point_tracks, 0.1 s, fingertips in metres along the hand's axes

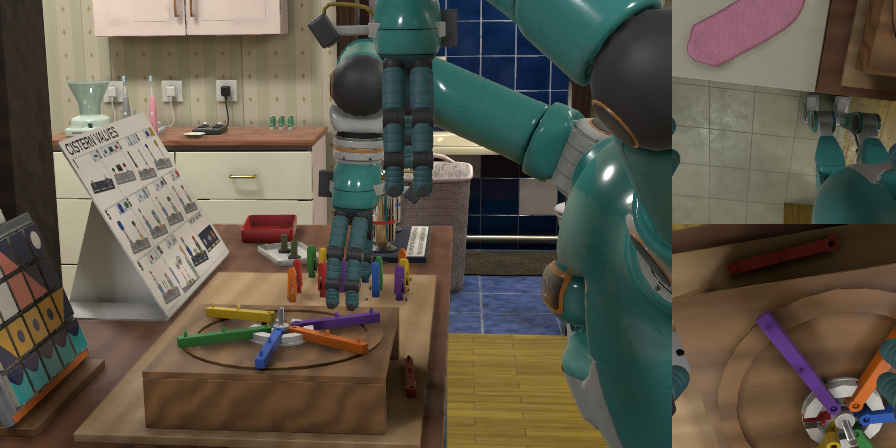R 22 69 1291, -3 98 21, -21 20 -96, 119, tips 0 -69 145, 12 67 147, -12 67 147. L 62 -52 935, 2 98 21, 5 -21 98, 126, tips 0 75 145, 12 -74 147, -12 -74 147. Base. Camera 466, -2 -98 -20
0: (356.6, 181.9, 1.266)
1: (363.7, 266.4, 1.357)
2: (341.0, 295.3, 1.225)
3 thumb: (0.000, -0.069, 0.145)
4 index: (0.012, 0.067, 0.147)
5 middle: (-0.012, 0.067, 0.147)
10: (406.1, 23.5, 0.910)
11: (405.5, 151.7, 1.006)
12: (407.5, 177.5, 0.863)
13 thumb: (0.000, 0.075, 0.145)
14 index: (0.012, -0.074, 0.147)
15 middle: (-0.012, -0.074, 0.147)
base: (0.000, 0.000, 0.000)

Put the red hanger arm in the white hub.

0: (379.7, 186.6, 1.261)
1: (380.5, 270.4, 1.355)
2: (367.8, 301.0, 1.220)
10: (406.3, 23.2, 0.910)
11: (405.6, 151.4, 1.006)
12: (407.6, 177.1, 0.863)
